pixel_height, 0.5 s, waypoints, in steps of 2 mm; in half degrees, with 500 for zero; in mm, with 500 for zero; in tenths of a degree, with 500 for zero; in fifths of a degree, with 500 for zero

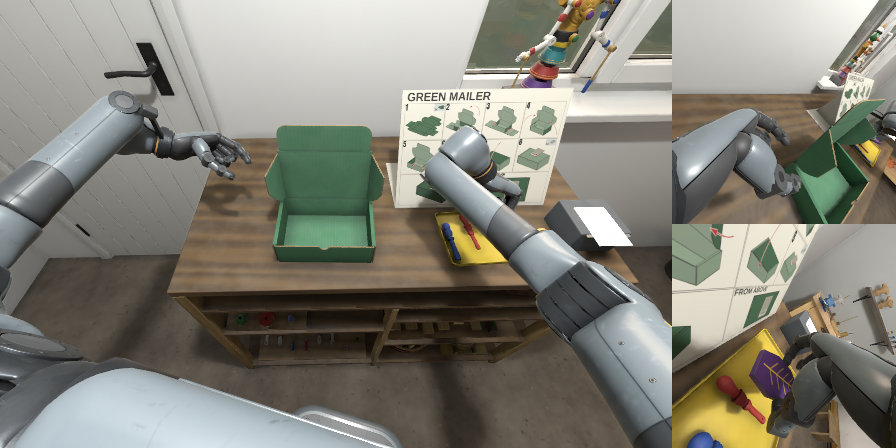R 379 554 454, 11 94 -33, 98 -5 19, 31, tips 17 13 110, 27 78 111, 6 45 64, -14 42 56. L -228 448 515, 77 52 -38, -31 -22 -93, 28, tips 17 -15 124, 26 -77 125, 6 -43 75, -13 -41 67. Base. Head 15 52. Camera 1404, 0 79 62, 100 0 0

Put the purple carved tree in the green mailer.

R471211443499468501485t501508499i500492498m500500500r500500500 L236166478500500500499t499500500i500500500m500500500r500500500 B500500500
